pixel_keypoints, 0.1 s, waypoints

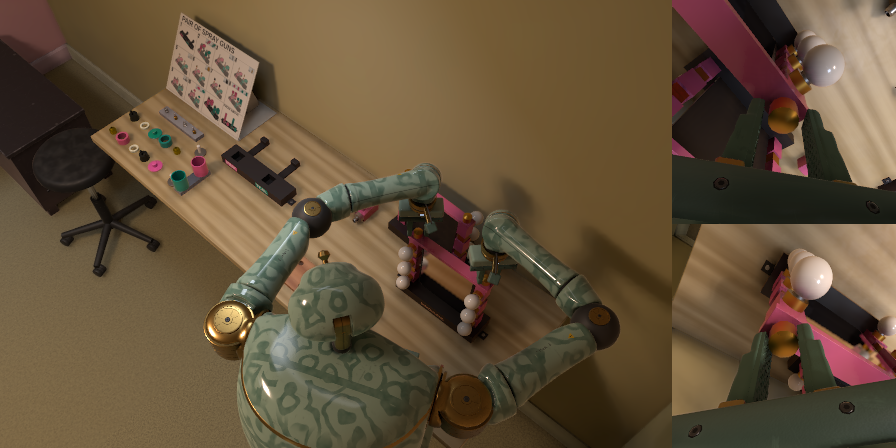R 378 136 1582, 4 59 80, -100 6 0, 24. L 219 19 1678, 3 58 81, -100 -2 5, 34. Base. Camera 1641, -3 -59 -81

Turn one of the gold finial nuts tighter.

R656539500651582497645576503 L584468500574519492587499508 B500500500
